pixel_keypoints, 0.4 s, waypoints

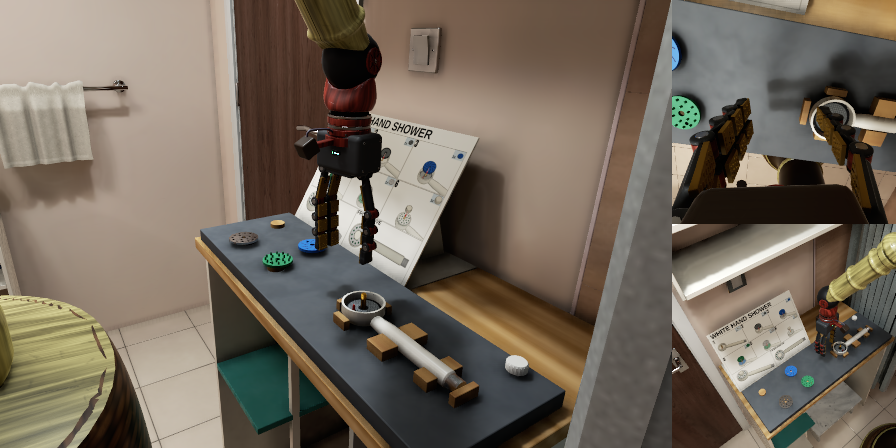R 16 32 761, -2 94 35, 70 26 -67, 74. Camera 422, 2 -93 -36

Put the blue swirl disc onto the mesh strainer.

R479409692463491676495511690
